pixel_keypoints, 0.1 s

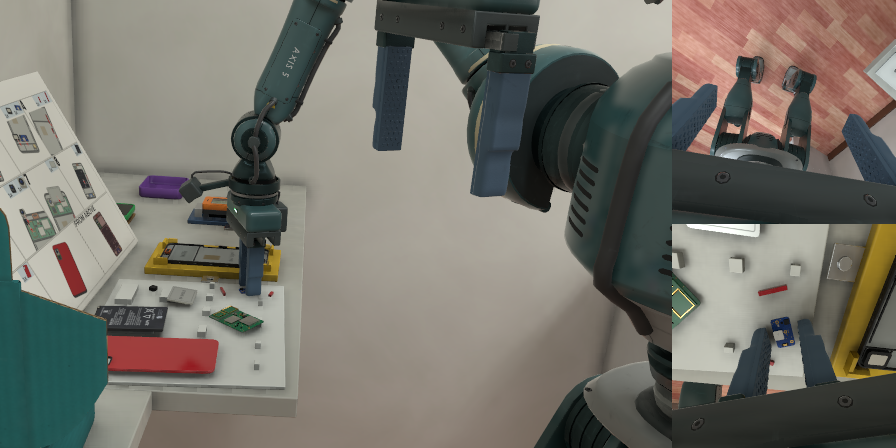R -121 82 1011, -8 95 31, -37 -32 87, 25. L 65 -48 478, -8 95 31, -44 -31 84, 110. Camera 421, 8 -95 -31

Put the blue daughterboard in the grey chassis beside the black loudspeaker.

R417463500417591506410578495 L620123500
